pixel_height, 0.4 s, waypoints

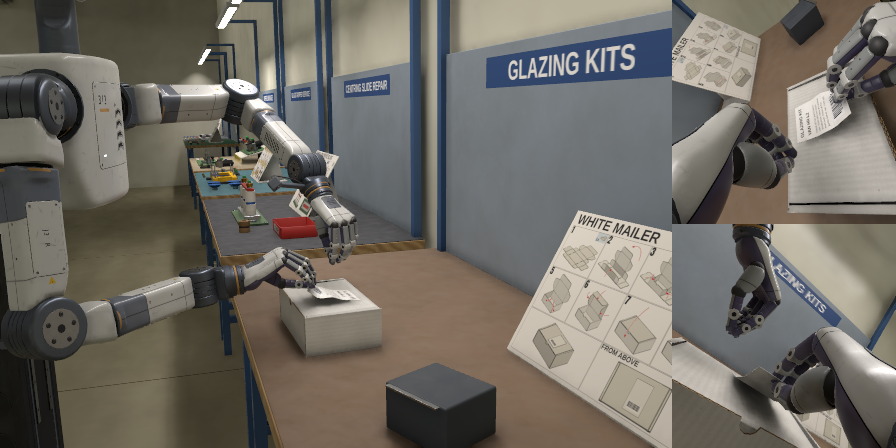R -68 358 1273, 83 53 20, 50 -85 17, 0, tips 16 41 124, 22 51 125, 4 52 125, -12 46 120, -27 49 109. L -17 334 1379, 3 100 -4, -59 5 80, 0, tips 14 -44 123, 22 -53 126, 4 -52 125, -12 -51 122, -27 -53 110. Base. Camera 480, -1 18 98, 100 3 0

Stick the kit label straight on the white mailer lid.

R305288107t503516494i497486493m500494496r500500500l500501500 L334261140500500500500t501499500i500502499m501501500r500500500l500500500 B500500500
